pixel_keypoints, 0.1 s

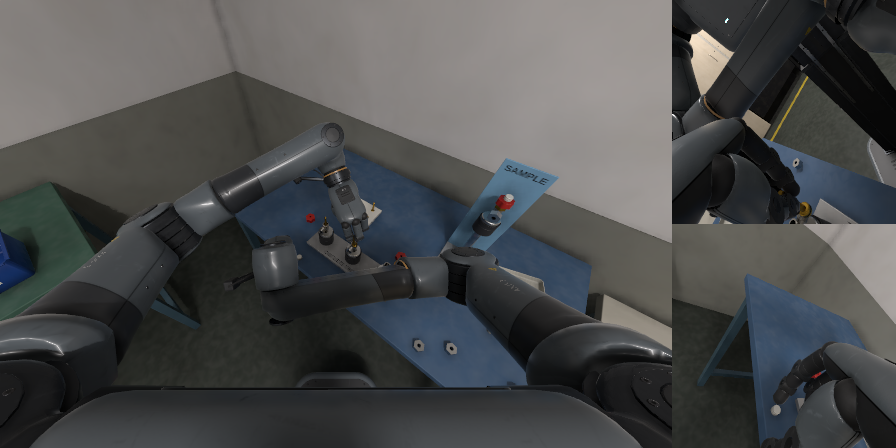R -147 112 596, 0 62 79, -27 -76 60, 20, tips 17 21 123, 26 71 125, 6 44 75, -13 40 67. L 38 28 572, 22 66 72, -35 -64 69, 0, tips 17 -39 123, 24 -53 125, 6 -55 125, -13 -40 64. Base. Head 0 52. Camera 696, 0 -62 -79

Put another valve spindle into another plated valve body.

R434524500445573496443550504t500500500i500500500m500500500r500500500 L527476507533522503537530503t500498500i500500499m500501499r500500501 B500500500
